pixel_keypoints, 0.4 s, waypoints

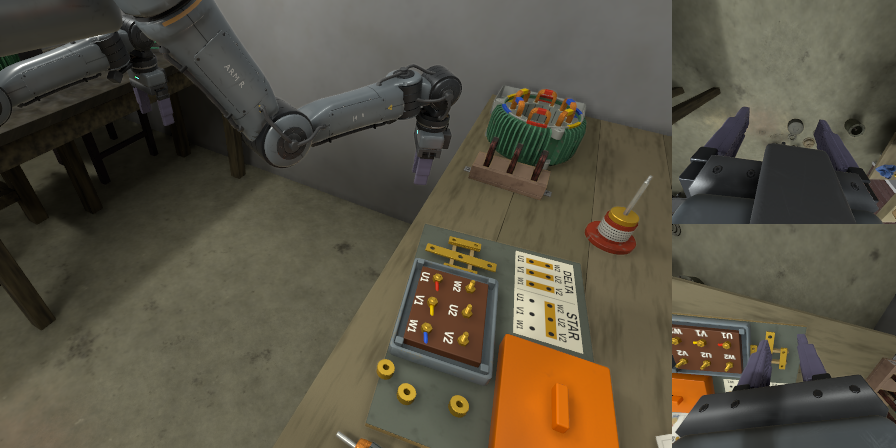R 197 -118 947, -5 75 66, 6 -66 75, 38. L -490 -301 1101, -4 75 66, 78 44 -44, 94. Base. Camera 1665, 4 -75 -66

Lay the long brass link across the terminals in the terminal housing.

R650410452632488456636467455 L310273505 B500500500
